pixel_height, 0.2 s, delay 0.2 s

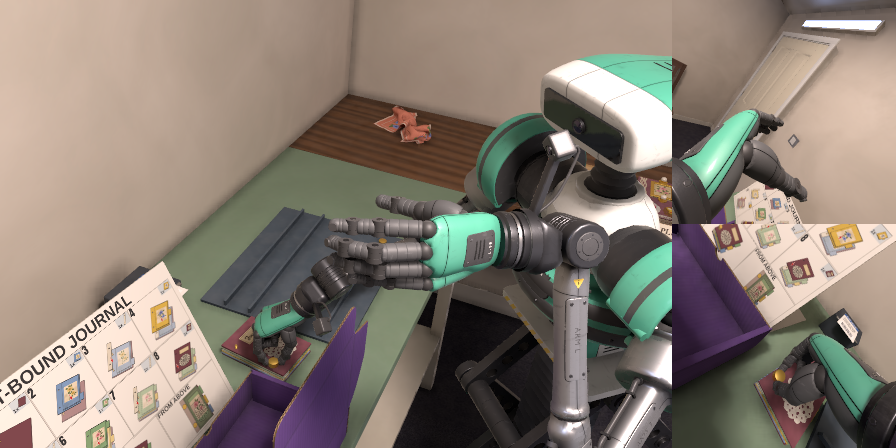R -68 939 907, 0 100 0, -100 0 -5, 6, tips 14 31 124, 16 59 125, 7 45 63, -10 43 56, -22 42 51. L 52 369 564, -89 11 44, 45 22 86, 96, tips 15 12 123, 21 -106 124, 4 -106 125, -13 -107 122, -28 -104 102. Base. Camera 979, 3 56 83, 100 -6 0

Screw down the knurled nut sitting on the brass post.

R272358042501498499494t501501499i500499500m500500500r500500500l500500500 L363215610 B500500500
